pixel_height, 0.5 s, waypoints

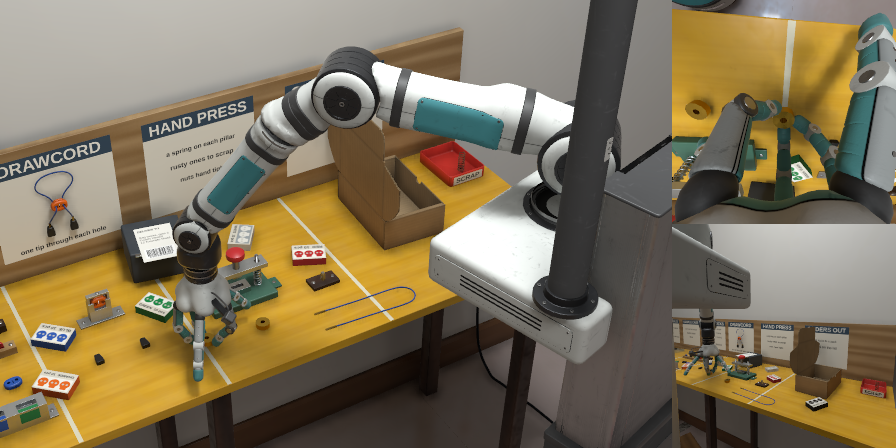R -237 1334 1470, 0 100 0, -94 0 34, 22, tips 0 -18 146, 104 -34 137, 11 15 146, -12 16 146, -104 -34 137. Base. Camera 1370, 0 59 81, 100 0 0

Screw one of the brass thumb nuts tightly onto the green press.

R224286098500500500485t500509495i488504507m494493495r505493496l510504506 B500500500
